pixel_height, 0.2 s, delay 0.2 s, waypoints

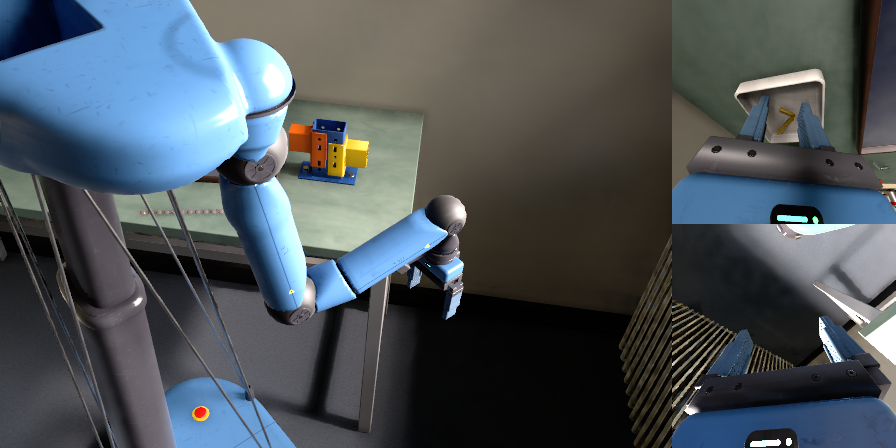R 226 1135 994, 0 100 0, -62 0 79, 94. L -212 1214 1721, -24 95 19, -60 0 -80, 42. Base. Camera 1237, 2 69 73, 100 -3 0

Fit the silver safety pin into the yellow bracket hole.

R430295101 L247109053500501501486 B500500500
